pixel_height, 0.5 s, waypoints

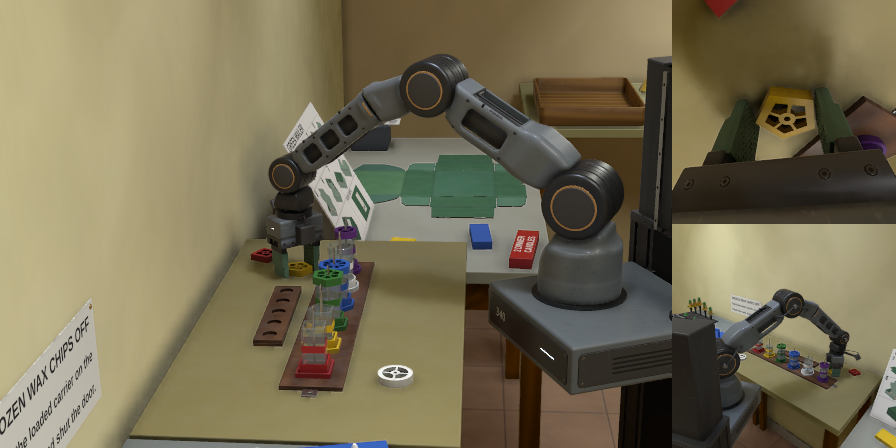R -97 745 2016, 0 100 0, 84 0 54, 55. Base. Camera 758, -1 31 95, 100 3 0

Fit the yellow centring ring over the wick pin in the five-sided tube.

R295260023500500500486
